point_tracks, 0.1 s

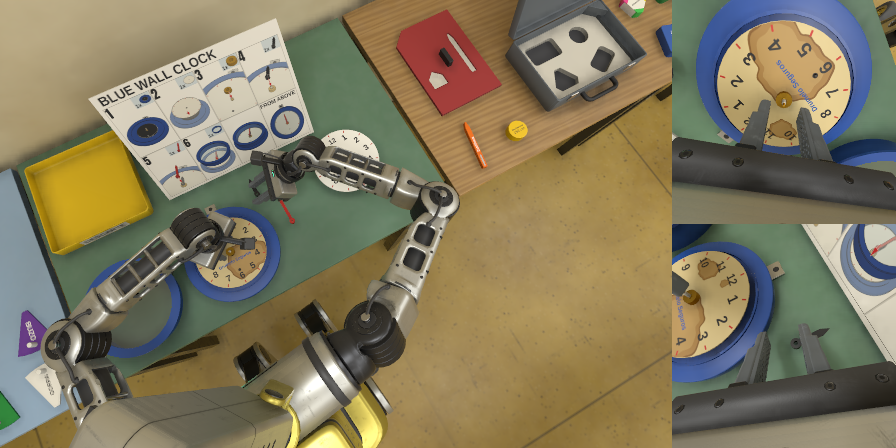R -200 -79 964, -68 35 64, -27 -94 23, 34. L -260 58 903, 0 24 97, -38 90 -22, 32. Base. Camera 961, 0 -24 -97
0: (283.9, 170.7, 0.887)
1: (257.6, 201.6, 0.958)
2: (252.9, 181.7, 0.970)
10: (208.2, 237.5, 0.786)
11: (219.5, 257.9, 0.897)
12: (229.3, 237.7, 0.908)
base: (0.000, 0.000, 0.000)

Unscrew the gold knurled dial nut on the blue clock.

0: (288.4, 180.8, 0.871)
1: (263.4, 214.4, 0.940)
2: (256.4, 194.7, 0.952)
10: (208.1, 237.6, 0.786)
11: (215.8, 255.4, 0.898)
12: (232.8, 240.2, 0.907)
